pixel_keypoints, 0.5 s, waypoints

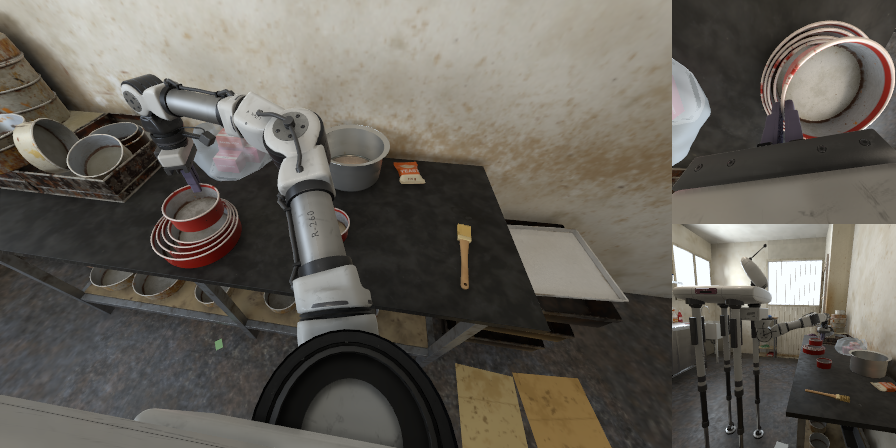R -374 -102 637, 1 70 72, 23 69 -68, 5. Base. Head 8 50. Camera 1326, 0 -64 -77

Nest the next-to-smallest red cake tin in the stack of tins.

R334382494358441491356447499 B500500500
